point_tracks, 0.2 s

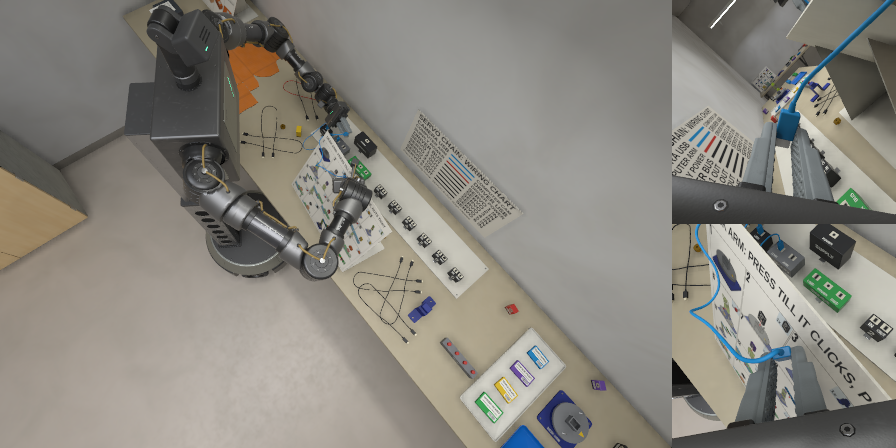R 34 -165 1320, -10 -29 95, 99 -6 8, 15. L 48 -383 1454, 45 85 -26, -52 49 70, 15. Base. Camera 2284, 6 -32 -94
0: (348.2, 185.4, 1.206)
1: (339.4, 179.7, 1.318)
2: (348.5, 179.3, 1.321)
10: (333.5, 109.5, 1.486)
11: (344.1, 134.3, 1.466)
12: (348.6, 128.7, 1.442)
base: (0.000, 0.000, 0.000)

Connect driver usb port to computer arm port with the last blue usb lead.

0: (348.2, 185.3, 1.206)
1: (341.3, 179.5, 1.319)
2: (346.6, 179.3, 1.321)
10: (333.4, 109.5, 1.486)
11: (345.0, 133.1, 1.461)
12: (347.6, 129.8, 1.447)
base: (0.001, 0.000, 0.009)
